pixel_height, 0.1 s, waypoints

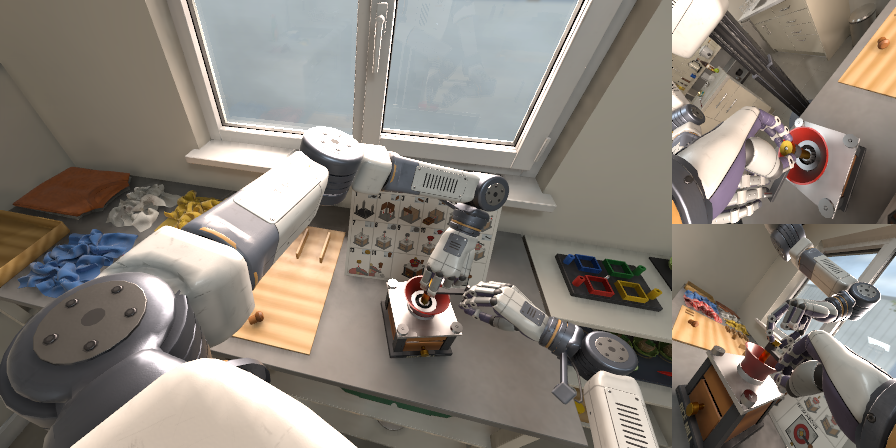R 290 571 331, -52 70 49, -51 -72 47, 2, tips 15 38 124, 21 55 126, 4 55 126, -12 56 121, -27 58 109. L 215 539 374, 1 100 -1, 57 0 82, 17, tips 16 -31 124, 24 -63 125, 6 -63 125, -10 -43 56, -22 -42 51. Base. Camera 754, 0 69 72, 100 0 0

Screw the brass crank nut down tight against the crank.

R467307183500500500501t500500500i500501500m500500500r500501501l500500500 L431282216501552501485t498485496i499508497m500505498r500500500l501501501 B500500500
